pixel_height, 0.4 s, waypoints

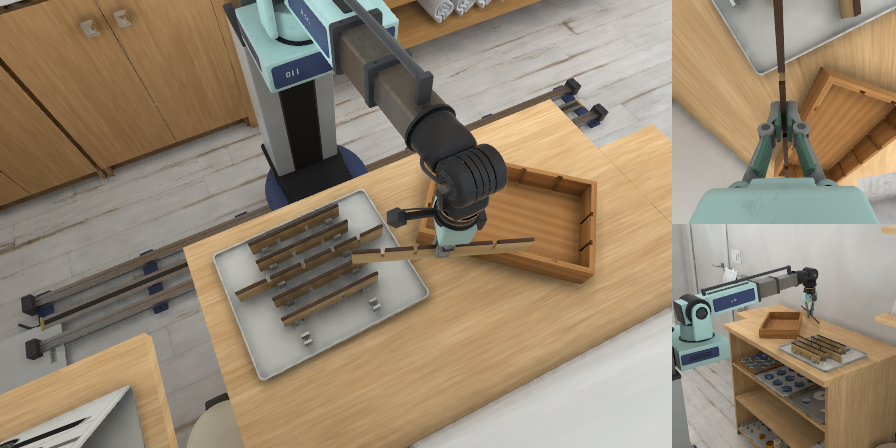R 165 700 322, 1 100 0, -6 0 100, 5. Base. Camera 831, -3 88 47, 100 4 0

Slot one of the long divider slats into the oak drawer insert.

R516208120499540497495 B500500500
